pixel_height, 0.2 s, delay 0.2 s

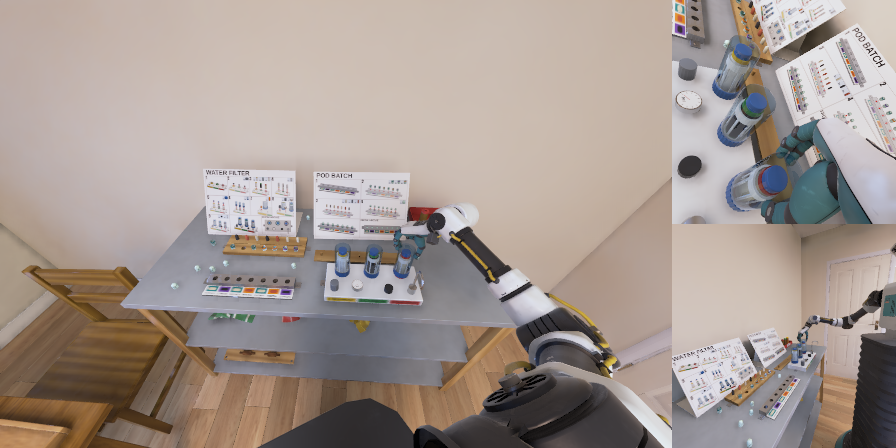R 241 564 529, 0 100 0, -72 0 69, 49, tips 15 13 124, 24 77 125, 6 76 125, -10 42 56, -22 42 51. Base. Head -22 40. Camera 723, 0 64 76, 100 0 0

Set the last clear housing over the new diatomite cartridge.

R406250155500574500486t502537490i498481496m499482495r500499501l500500500 B500500500 E500500
